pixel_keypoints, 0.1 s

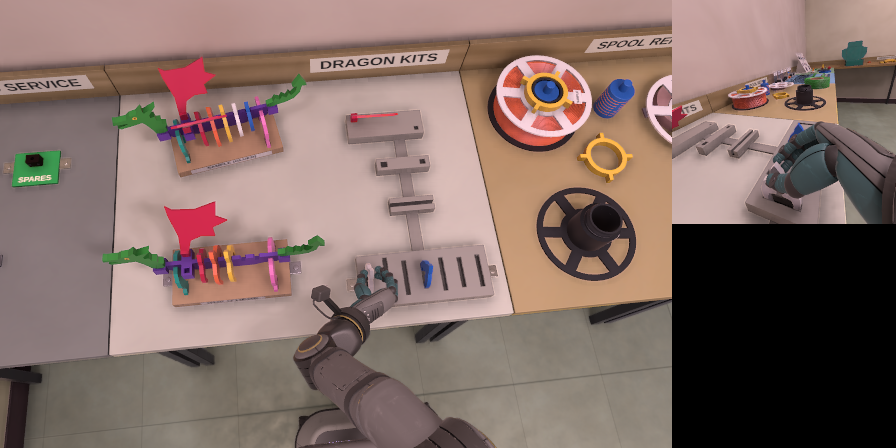R 63 89 925, -10 -49 87, 99 -9 6, 12, tips 13 27 105, 18 52 105, 4 51 105. Base. Camera 981, 3 -35 -93

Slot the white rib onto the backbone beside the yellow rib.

R546638502529574502541572502t500506500i500497500m500495500 B500500500
